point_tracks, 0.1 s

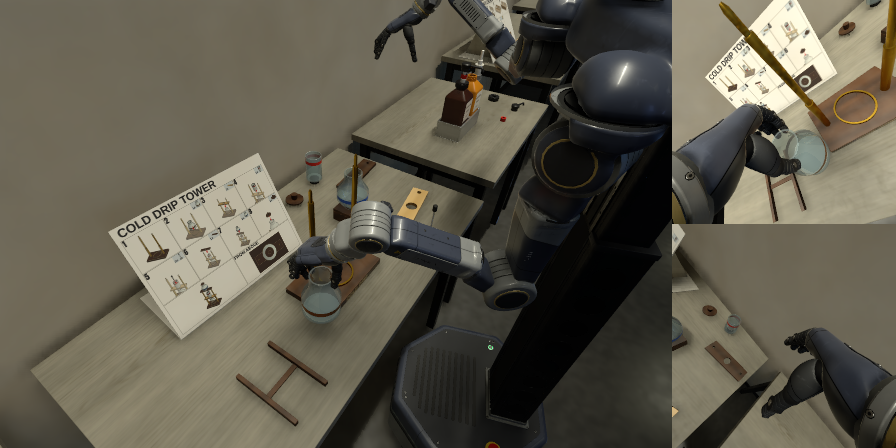R 188 -525 1197, 0 75 66, -96 -18 20, 96, tips 15 -12 123, 21 106 124, 4 106 125, -13 107 122, -28 104 102. L -30 112 808, -1 76 65, 81 38 -44, 46, tips 18 -17 127, 21 -78 126, 3 -78 127, -12 -93 122, -27 -91 108. Base. Camera 794, 0 -75 -66
0: (399.0, 13.1, 1.118)
1: (413.4, 57.3, 1.185)
2: (376.6, 54.1, 1.209)
3: (0.015, -0.012, 0.123)
4: (0.021, 0.106, 0.124)
5: (0.004, 0.106, 0.125)
6: (-0.013, 0.107, 0.122)
7: (-0.028, 0.104, 0.102)
10: (319.6, 233.7, 0.730)
11: (333.4, 282.9, 0.793)
12: (308.4, 269.0, 0.822)
13: (0.018, -0.017, 0.127)
14: (0.021, -0.078, 0.126)
15: (0.003, -0.078, 0.127)
16: (-0.012, -0.093, 0.122)
17: (-0.027, -0.091, 0.108)
base: (0.000, 0.000, 0.000)

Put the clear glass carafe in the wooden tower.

0: (399.1, 13.1, 1.118)
1: (413.5, 57.4, 1.185)
2: (376.7, 54.1, 1.209)
10: (342.8, 223.7, 0.748)
11: (352.0, 270.9, 0.814)
12: (332.4, 260.7, 0.837)
13: (0.017, -0.036, 0.124)
14: (0.021, -0.069, 0.125)
15: (0.004, -0.067, 0.124)
17: (-0.028, -0.094, 0.107)
